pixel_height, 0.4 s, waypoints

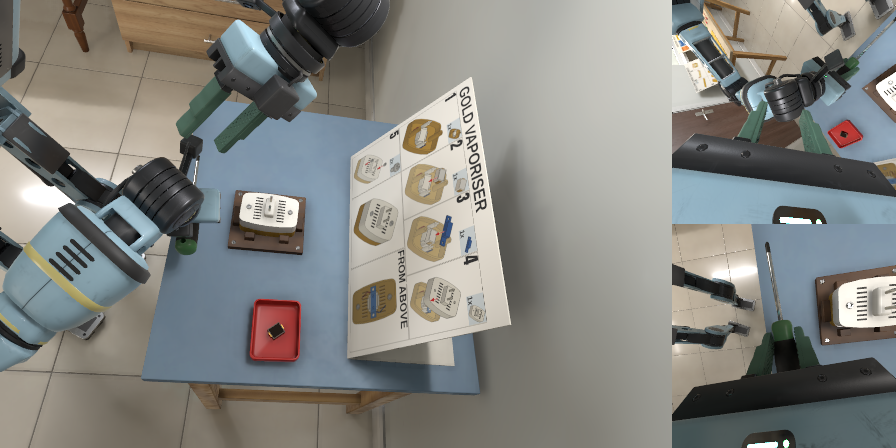R -123 682 366, -1 92 40, 100 -2 7, 29. L -72 421 331, -63 70 -34, 66 71 25, 46. Camera 758, 16 87 47, 98 -18 0

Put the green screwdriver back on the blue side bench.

R193215033503510503471 L206132336
